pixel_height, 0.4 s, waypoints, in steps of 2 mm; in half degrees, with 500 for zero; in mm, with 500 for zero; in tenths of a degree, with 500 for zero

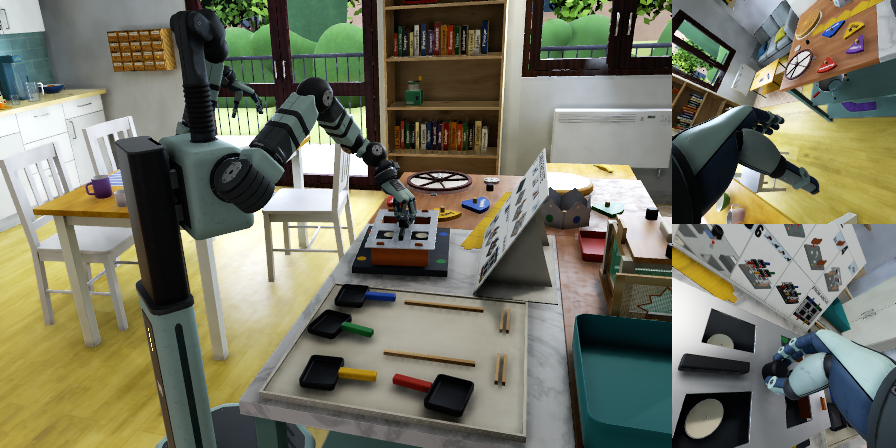R 161 566 1480, 0 100 0, 67 0 -74, 21, tips 12 22 104, 20 55 106, 4 56 106, -8 36 47. L -317 317 1913, 0 100 0, -86 0 -52, 81, tips 13 10 103, 18 -89 104, 3 -89 105, -11 -90 102. Base. Camera 1518, -2 36 93, 100 5 0

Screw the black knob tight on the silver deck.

R404219476501501500485t502513496i499493498m500493497r500500500 L246112600500500500500 B500500500
